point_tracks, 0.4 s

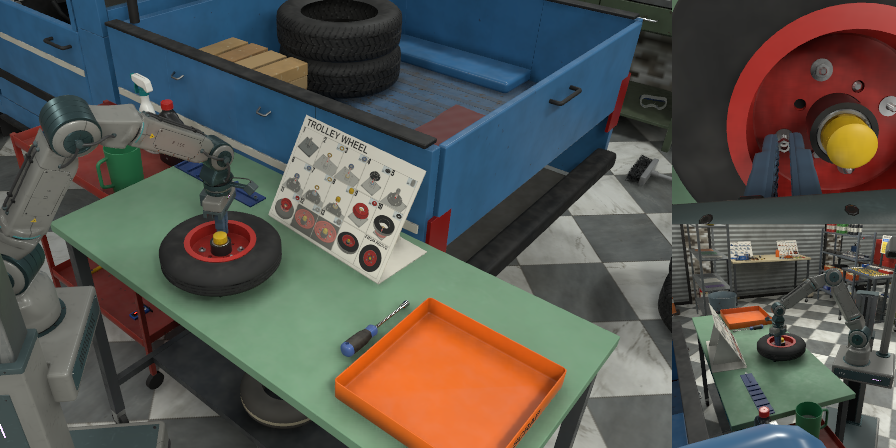R -287 18 1684, -2 82 57, -19 56 -81, 9. Base. Camera 1939, 1 -82 -57
0: (217.6, 189.6, 1.615)
1: (223.4, 226.8, 1.695)
2: (219.6, 233.3, 1.672)
base: (0.000, 0.000, 0.000)

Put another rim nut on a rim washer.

0: (218.0, 192.4, 1.619)
1: (223.2, 230.3, 1.696)
2: (220.6, 234.9, 1.679)
